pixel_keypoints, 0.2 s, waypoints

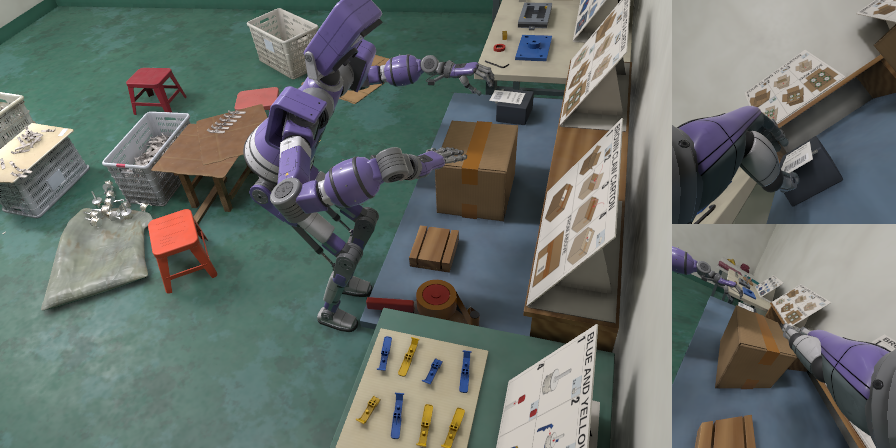R 269 -120 1652, 34 53 78, 71 -69 16, 30, tips 55 104 74, 27 143 97, 4 153 102, -17 145 98. L 555 -510 2243, 73 65 19, -54 38 75, 44, tips 15 -17 124, 21 -76 125, 4 -76 125, -12 -77 122. Base. Camera 1326, -14 -73 -67

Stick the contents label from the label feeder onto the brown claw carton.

R587405500592451502598434505t500500500i500499501m501500500r500500500 L624264504639305505653288502t500500500i500501500m500499500r500500500 B500500500
